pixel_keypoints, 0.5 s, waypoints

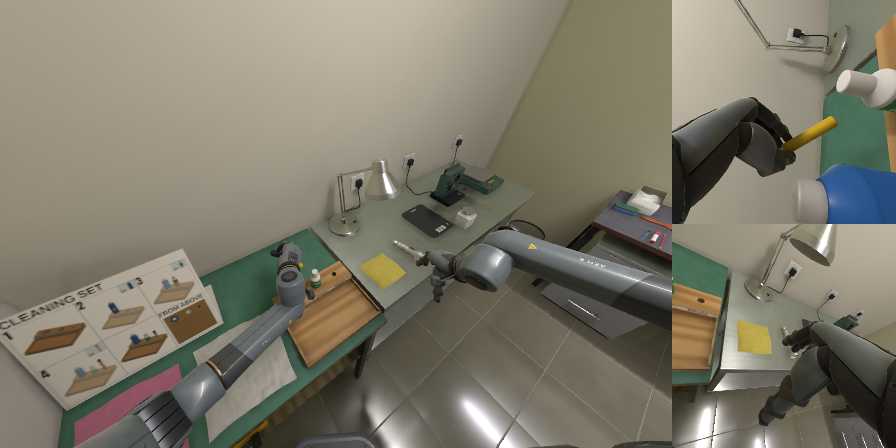R 273 161 653, 0 73 68, -5 -68 73, 96, tips 17 -13 122, 29 106 123, 6 107 125, -18 107 121. L -184 120 805, -56 18 81, -31 86 -40, 11, tips 17 -32 123, 25 -60 125, 6 -60 124, -14 -59 121. Camera 803, 0 -73 -68

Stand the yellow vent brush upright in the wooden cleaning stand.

R605541500 L496564509475548507479543500t503471487i498520491m500506497r501506498
